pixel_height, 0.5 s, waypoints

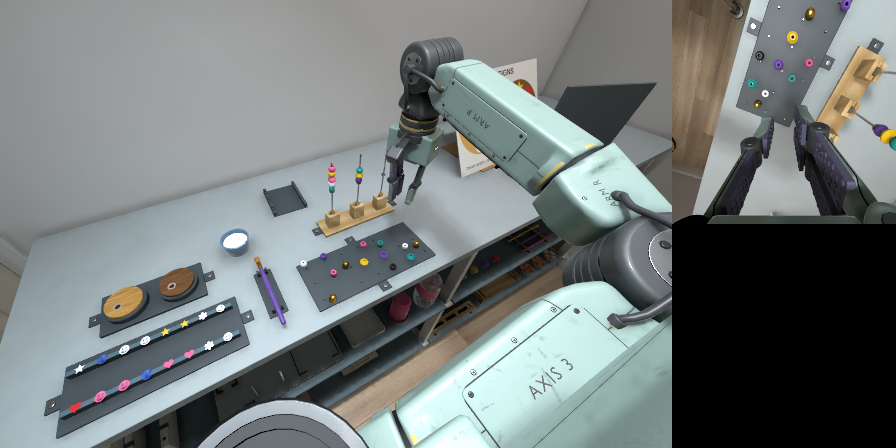R 144 369 465, 0 100 1, -78 0 62, 22. Base. Head -28 45. Camera 524, 0 71 71, 100 0 0

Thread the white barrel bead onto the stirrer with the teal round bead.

R408233055499492500500 B500500500
